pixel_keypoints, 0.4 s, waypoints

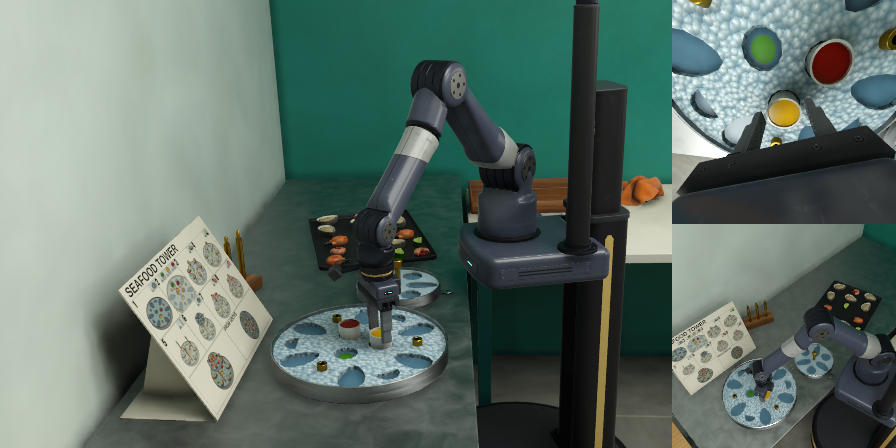R 91 220 1532, 7 95 32, -33 -28 90, 58. Base. Camera 761, -7 -95 -32

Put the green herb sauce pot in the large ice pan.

R538521530549610528534589530 B500500500
